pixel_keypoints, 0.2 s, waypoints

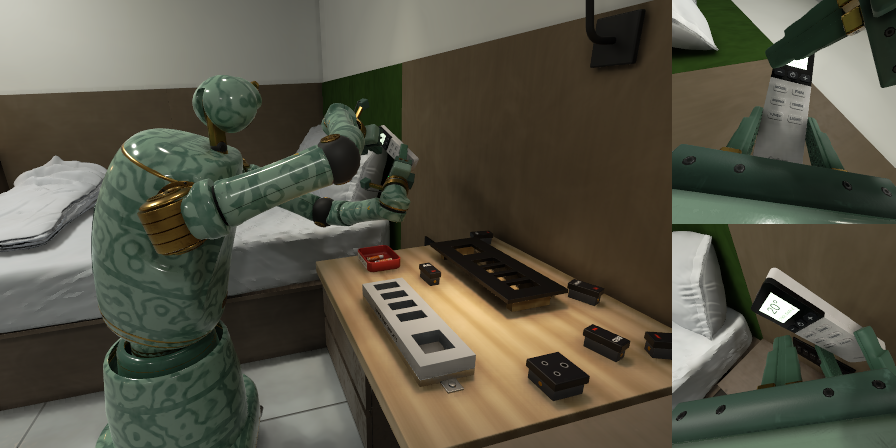R 126 -224 1144, 57 19 80, 81 -1 -58, 0. L 190 -200 1114, 21 -74 64, 17 -62 -77, 51. Base. Camera 718, -5 -95 -31

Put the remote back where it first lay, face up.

R519365498 L559438500566386503560409496 B500500500
